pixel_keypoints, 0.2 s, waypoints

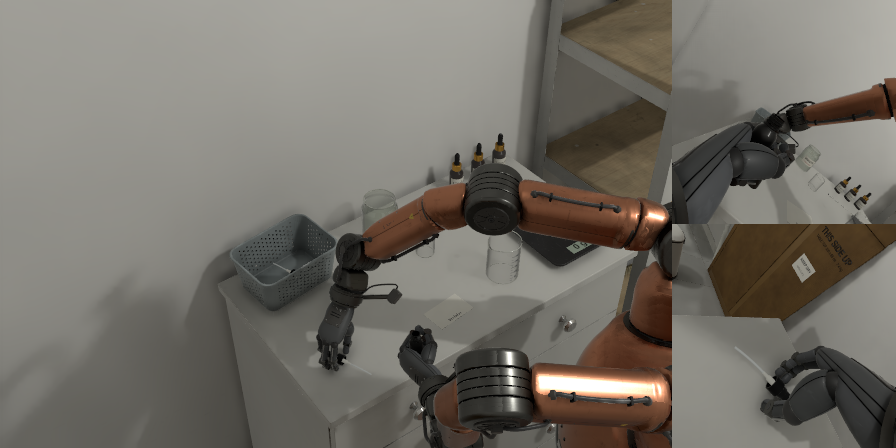R 7 259 1770, 6 75 66, -56 57 -60, 32, tips 12 17 105, 20 62 105, 6 62 105, -8 34 55. L 162 187 1603, 37 -62 69, 93 21 -31, 0, tips 21 -54 89, 17 -34 56, 2 -30 52, -8 -29 47. Camera 2218, -5 -75 -66

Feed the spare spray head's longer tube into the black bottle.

R497635499506689497496707502t500508500i500493500m500491500r500500499 L569732500596659500585655500t502484486i500499493m500496496r500497496
